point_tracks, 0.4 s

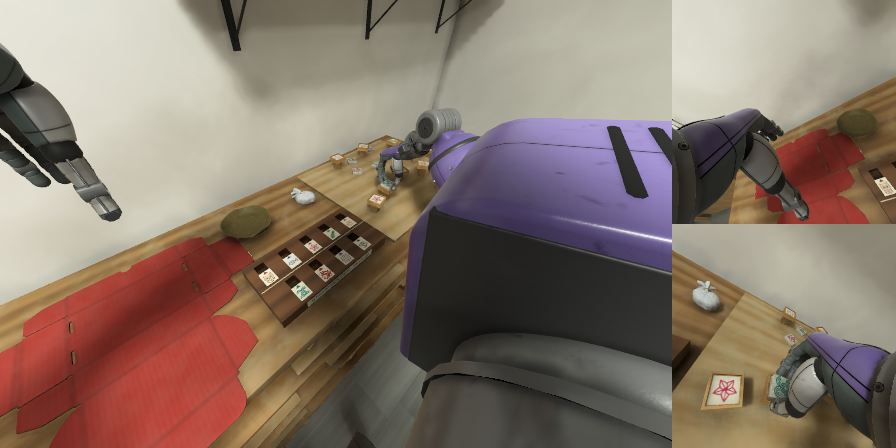R 156 -127 677, 0 73 69, -47 -61 64, 34, tips 14 20 124, 24 67 125, 6 70 125, -10 43 56. L -257 -39 231, 0 73 69, 79 42 -44, 96, tips 15 12 123, 21 -106 124, 4 -106 125, -13 -107 122. Base. Head -52 43. Camera 1239, 0 -73 -68
0: (394.0, 142.2, 0.594)
1: (392.3, 185.4, 0.659)
2: (381.4, 176.7, 0.694)
3: (0.014, 0.020, 0.124)
4: (0.024, 0.067, 0.125)
5: (0.006, 0.070, 0.125)
6: (-0.010, 0.043, 0.056)
10: (-52.1, 33.5, 0.149)
11: (105.2, 207.3, 0.205)
12: (71.1, 168.2, 0.257)
13: (0.015, 0.012, 0.123)
14: (0.021, -0.106, 0.124)
15: (0.004, -0.106, 0.125)
16: (-0.013, -0.107, 0.122)
base: (0.000, 0.000, 0.000)
head: (-0.916, 0.754)

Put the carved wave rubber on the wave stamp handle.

0: (393.9, 142.8, 0.595)
1: (393.4, 186.8, 0.657)
2: (380.4, 176.5, 0.698)
3: (0.015, 0.017, 0.125)
4: (0.024, 0.075, 0.125)
5: (0.006, 0.078, 0.126)
6: (-0.010, 0.040, 0.064)
10: (-51.6, 33.6, 0.149)
11: (105.4, 207.2, 0.206)
12: (71.3, 168.2, 0.257)
